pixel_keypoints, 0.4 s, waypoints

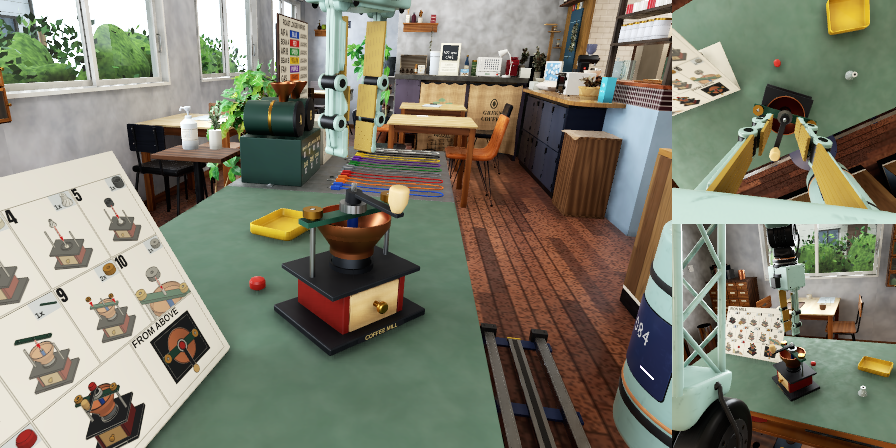R 22 -123 636, -4 94 35, 69 -22 68, 45. Camera 380, 2 -94 -34

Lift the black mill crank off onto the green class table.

R520310536500443538534434526
